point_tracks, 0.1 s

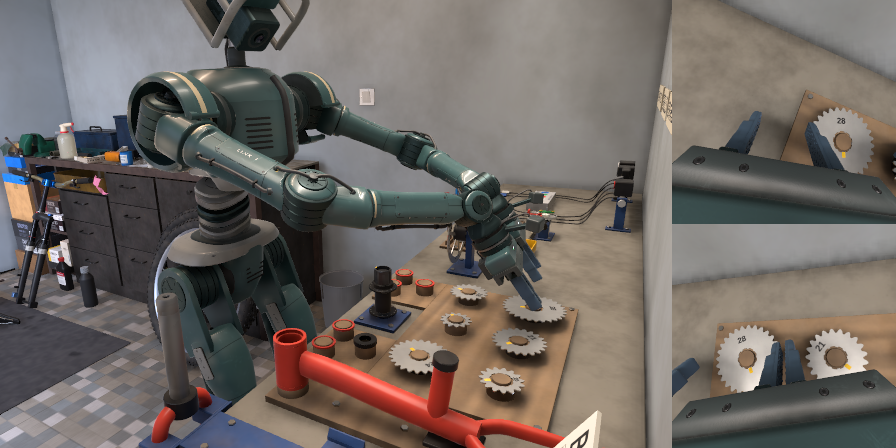R 363 142 886, 57 82 5, -35 29 -89, 6. L 431 99 1046, 56 83 3, -35 27 -90, 62. Base. Camera 469, -3 -96 -28
0: (496.4, 246.8, 0.880)
1: (532.4, 297.3, 0.897)
2: (532.5, 303.5, 0.874)
10: (503.3, 222.7, 1.042)
11: (534.0, 275.4, 1.009)
12: (533.2, 261.9, 1.082)
base: (0.000, 0.000, 0.000)

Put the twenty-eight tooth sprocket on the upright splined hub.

0: (496.4, 246.9, 0.881)
1: (532.4, 297.1, 0.898)
2: (532.5, 303.6, 0.874)
10: (502.9, 223.3, 1.042)
11: (533.5, 276.0, 1.010)
12: (532.5, 262.4, 1.083)
